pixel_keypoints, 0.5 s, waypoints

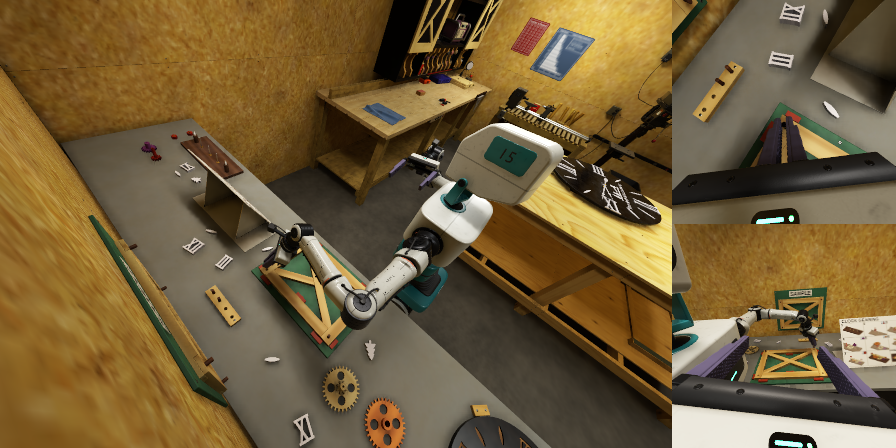R 287 -181 975, -67 58 -47, -74 -46 48, 128. L -273 155 939, -63 49 61, 7 -74 67, 9. Base. Camera 930, 21 -64 -74

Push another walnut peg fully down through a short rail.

R583413500585444500553423500 L445541509431556505430561513 B500500500
